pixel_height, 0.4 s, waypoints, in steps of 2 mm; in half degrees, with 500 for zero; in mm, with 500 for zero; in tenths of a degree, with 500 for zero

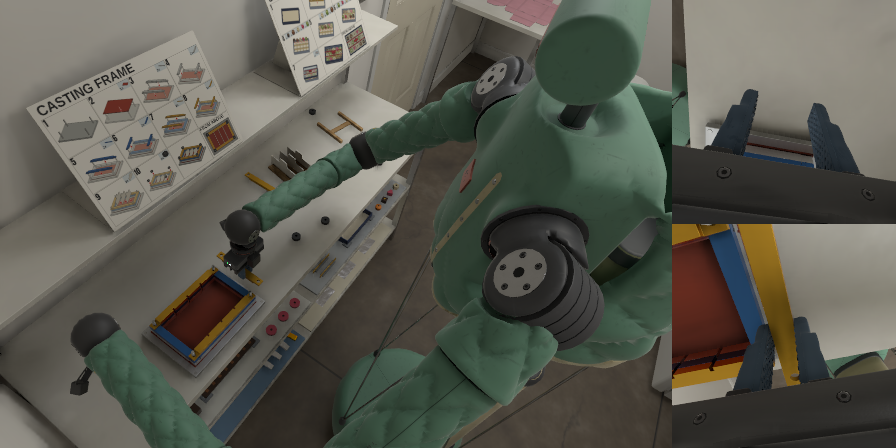R -131 1116 701, -1 100 1, 56 -1 83, 19. L -372 1092 385, 0 100 0, -83 0 56, 46. Base. Camera 2027, 9 78 62, 99 -12 0

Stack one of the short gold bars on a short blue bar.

R236277459499499500481 L122373468 B500500500
